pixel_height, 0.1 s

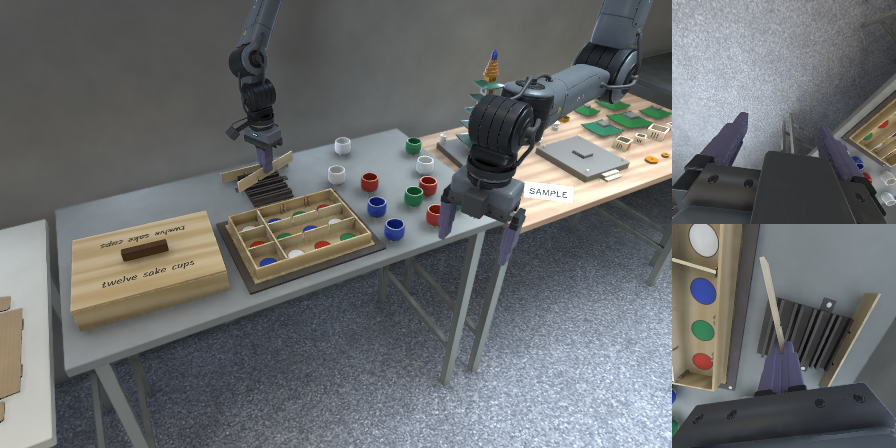R -194 678 1142, 0 100 0, -79 -1 61, 3. L 223 502 607, 0 100 0, -78 0 62, 94. Base. Camera 770, 0 61 79, 100 0 0

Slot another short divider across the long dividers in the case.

R269171092500482500497 L473241268 B500500500
